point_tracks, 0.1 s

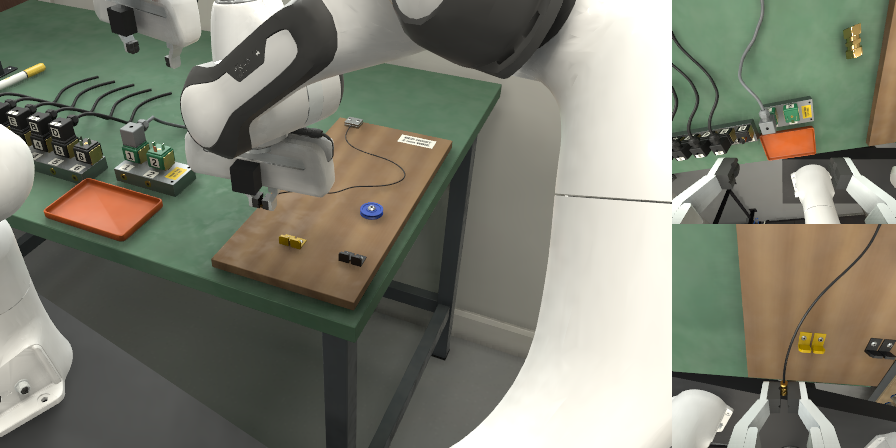R -101 -34 932, 0 79 62, 94 20 -26, 6. L -286 -267 1052, 1 79 61, 81 35 -48, 80. Camera 635, -1 -79 -61
0: (255.0, 121.6, 0.858)
1: (253.2, 196.7, 0.936)
2: (270.4, 200.2, 0.929)
10: (135.8, -27.9, 0.979)
11: (173.0, 58.6, 1.028)
12: (129.3, 43.5, 1.076)

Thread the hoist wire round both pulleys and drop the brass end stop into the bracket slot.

0: (248.9, 98.4, 0.809)
1: (249.9, 180.3, 0.886)
2: (264.1, 183.2, 0.880)
10: (135.5, -27.9, 0.979)
11: (172.7, 58.6, 1.028)
12: (129.0, 43.5, 1.076)
